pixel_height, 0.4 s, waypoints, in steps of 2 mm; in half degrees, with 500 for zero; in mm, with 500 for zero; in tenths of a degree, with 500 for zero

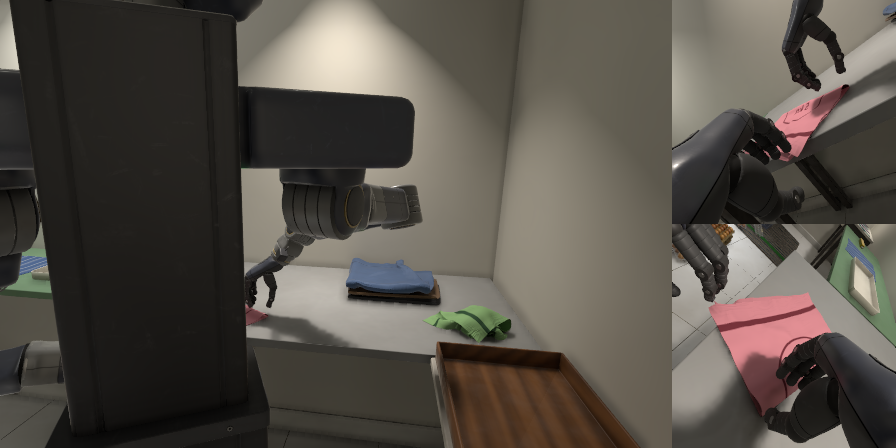R -204 434 978, 0 100 0, -99 0 11, 35, tips 15 22 124, 21 72 126, 3 72 126, -13 73 122, -28 74 109. L -298 472 821, -7 80 59, 8 60 -80, 41, tips 15 -19 124, 22 -75 125, 4 -75 125, -13 -76 121, -28 -78 109. Base. Camera 1259, 0 21 98, 100 -2 0

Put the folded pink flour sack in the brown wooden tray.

R261307404499500499497t500502500i500498500m501498500r500498500l500499500 L210334394501500500501t500500500i500500500m500500500r500501500l500500500 B500500500
